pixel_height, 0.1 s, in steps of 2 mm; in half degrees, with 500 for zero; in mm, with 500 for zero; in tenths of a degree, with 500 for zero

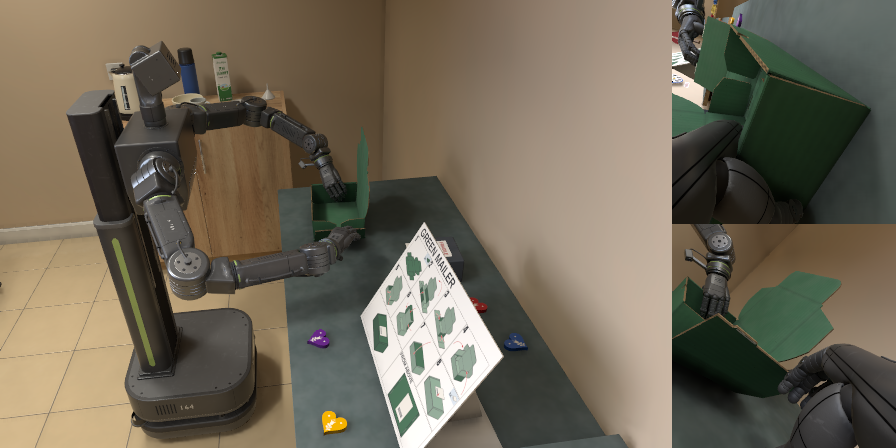R -2 822 1191, 28 81 52, 34 -59 73, 50, tips 12 8 105, 17 71 105, 4 71 105, -10 71 102, -23 73 92. L -21 881 1579, 44 90 4, -7 -1 100, 5, tips 10 -30 103, 18 -47 104, 3 -48 105, -10 -48 102, -23 -50 92. Base. Camera 1662, -2 53 85, 100 3 0

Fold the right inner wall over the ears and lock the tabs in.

R343248417501500503500t500499500r500500500l500500500 L337197389500500501495t502489497i500505499m500502499r500501500l500500500 B500500500
